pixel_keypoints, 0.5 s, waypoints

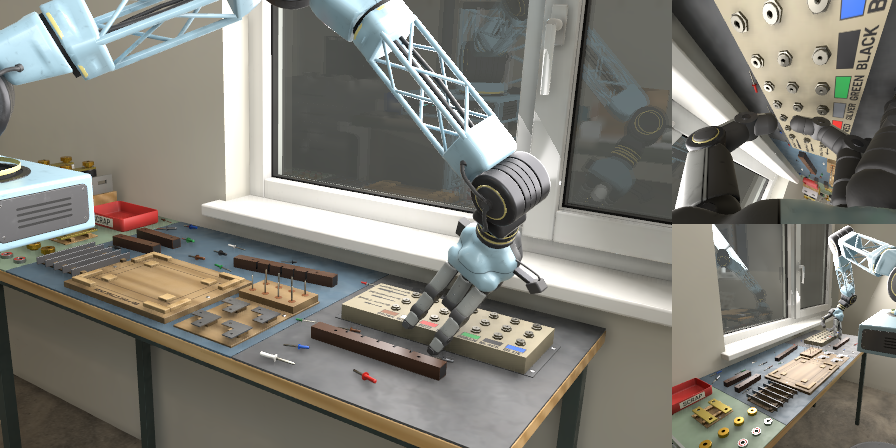R 234 126 1183, -3 63 77, -77 48 -42, 15, tips 0 -20 158, 30 125 156, 0 18 160, -30 122 159. Camera 509, 2 -96 -27

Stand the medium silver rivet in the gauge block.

R662558486653614486641628488t500500500i500500501m500500500r500503498
